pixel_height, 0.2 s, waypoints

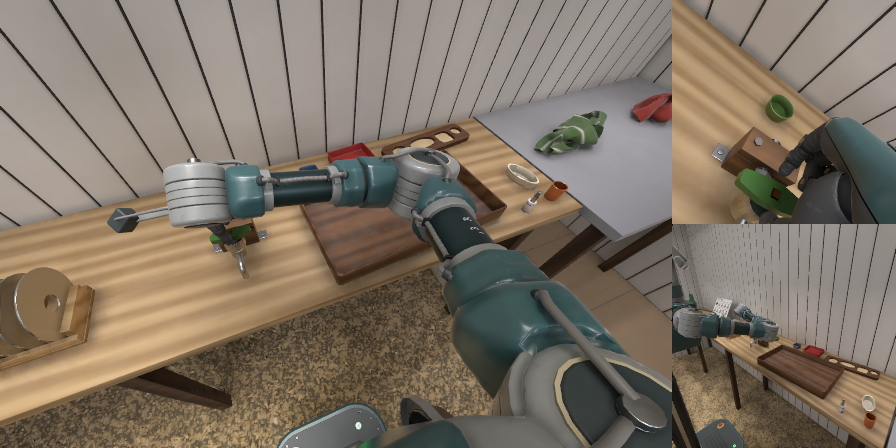R -219 443 329, 0 100 1, -34 0 94, 23, tips 15 21 124, 15 73 126, 6 43 75, -10 40 66, -21 39 60. Base. Head -21 52. Camera 579, 0 79 61, 100 0 0

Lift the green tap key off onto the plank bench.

R228232124500500500496t500504500i501494499m500500498r500500500l500500500 B500500500
